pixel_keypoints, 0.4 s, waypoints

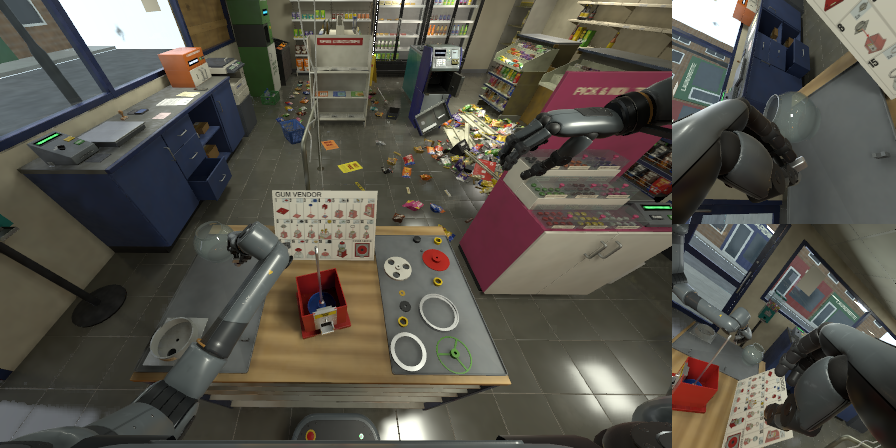R 360 -112 441, -39 58 72, -90 -40 -16, 33, tips 17 22 124, 26 71 125, 6 71 125, -13 40 67. L -301 107 712, -39 73 56, 49 68 -55, 4, tips 17 -37 123, 24 -57 125, 6 -57 124, -14 -43 56. Base. Head 0 46. Camera 813, 0 -70 -72

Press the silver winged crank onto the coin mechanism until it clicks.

R754328500691422500670405500t500499500i500500500m500500500r500500501 L427556480407594454407588451t505469484i498520491m500517491r500500500 B500500500
